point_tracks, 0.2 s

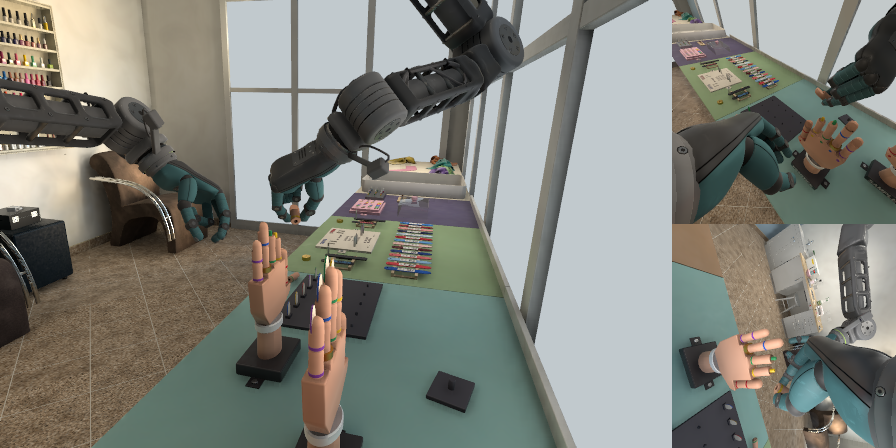R -69 -14 657, -9 65 76, -99 4 -15, 3, tips 15 33 124, 16 59 125, 7 44 65, -10 42 57. L -219 16 675, 26 93 -27, -65 -4 -76, 22, tips 15 -28 124, 24 -65 126, 6 -65 125, -10 -40 66. Camera 425, 2 -96 -28
0: (294.7, 159.0, 0.566)
1: (300.9, 214.2, 0.659)
2: (287.0, 214.8, 0.655)
3: (0.015, 0.033, 0.124)
4: (0.016, 0.059, 0.125)
5: (0.007, 0.044, 0.065)
6: (-0.010, 0.042, 0.057)
10: (195.8, 170.1, 0.707)
11: (196.0, 232.0, 0.659)
12: (217.9, 232.6, 0.691)
13: (0.015, -0.028, 0.124)
14: (0.024, -0.065, 0.126)
15: (0.006, -0.065, 0.125)
16: (-0.010, -0.040, 0.066)

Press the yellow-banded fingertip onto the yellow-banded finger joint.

0: (265.8, 173.2, 0.576)
1: (285.3, 208.7, 0.686)
2: (273.9, 210.7, 0.685)
3: (0.016, 0.045, 0.120)
4: (0.017, 0.048, 0.121)
5: (0.007, 0.045, 0.064)
6: (-0.010, 0.042, 0.056)
10: (201.1, 170.8, 0.755)
11: (209.9, 224.2, 0.698)
12: (226.2, 227.1, 0.735)
16: (-0.010, -0.041, 0.065)
